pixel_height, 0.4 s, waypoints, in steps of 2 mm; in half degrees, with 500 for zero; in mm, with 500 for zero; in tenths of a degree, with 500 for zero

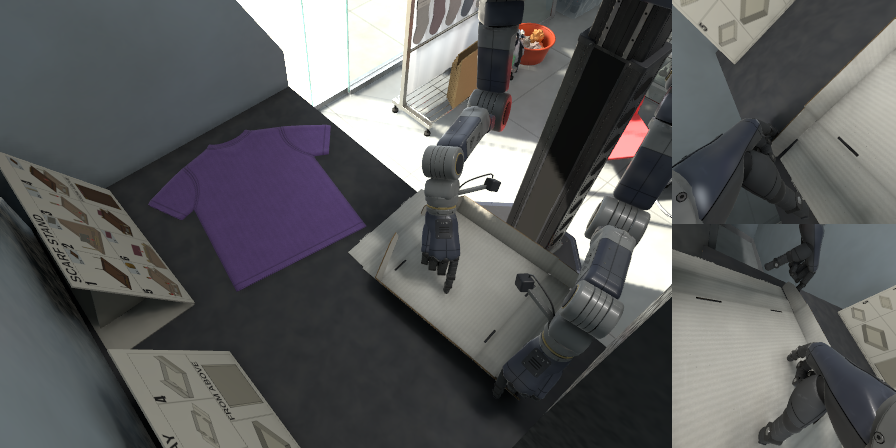R 194 965 567, 0 100 0, -1 0 -100, 74, tips 15 -14 122, 16 107 123, 6 44 75, -10 40 66, -21 39 59. L 303 939 316, 23 96 17, 78 -28 57, 72, tips 15 12 123, 15 -106 123, 6 -44 74, -10 -40 66, -21 -39 59. Base. Camera 1738, -3 82 58, 100 4 0

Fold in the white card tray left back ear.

R442266382499500500484t500506501i501485505m500500500l500500500 L519372399500500500499t500500500i501500500m500500500r500500500l500500500 B500500500
